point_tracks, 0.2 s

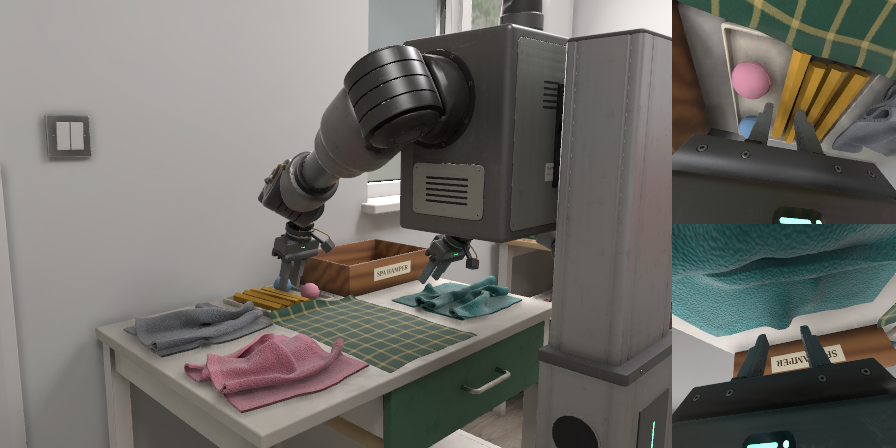R 248 139 1484, -38 74 55, -74 11 -66, 45. L -115 144 1391, -20 92 33, -68 11 -72, 30. Base. Camera 410, 0 -99 -15
0: (451.7, 242.7, 1.418)
1: (436.7, 273.6, 1.505)
2: (421.1, 277.8, 1.462)
10: (297.1, 236.9, 1.351)
11: (280.9, 283.3, 1.373)
12: (296.1, 279.4, 1.409)
base: (0.000, 0.000, 0.000)

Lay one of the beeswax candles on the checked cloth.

0: (451.6, 242.9, 1.418)
1: (436.6, 273.9, 1.505)
2: (421.1, 278.0, 1.462)
10: (297.3, 237.4, 1.351)
11: (281.1, 283.8, 1.372)
12: (296.2, 279.9, 1.409)
